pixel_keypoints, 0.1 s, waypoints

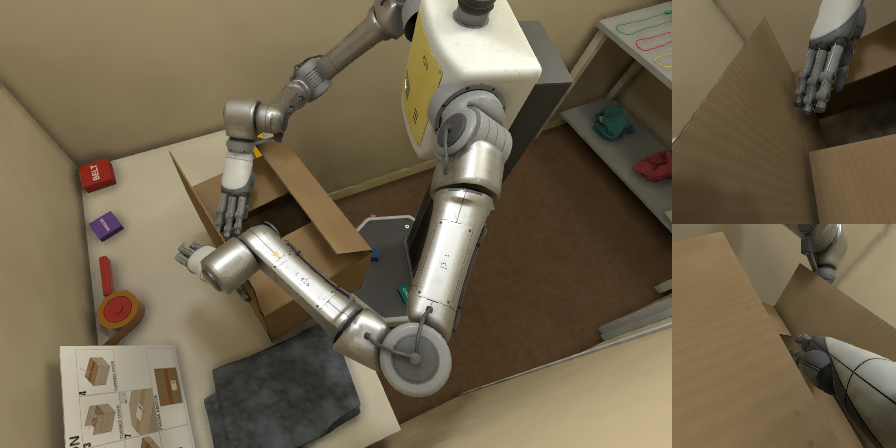R -232 -45 990, -6 61 79, -16 78 -61, 38, tips 30 104 101, 29 155 105, 4 163 114, -21 154 109. L -261 120 878, 3 53 85, 82 47 -32, 104, tips 6 39 115, 25 -142 112, 6 -142 112, -11 -143 108. Base. Camera 1886, 2 -49 -87

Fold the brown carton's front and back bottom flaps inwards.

R402415481413451485405480479t499499500i500500500m500503496r490503494 L371535480405591489364549481t500502498m500501501r500500500 B500500499
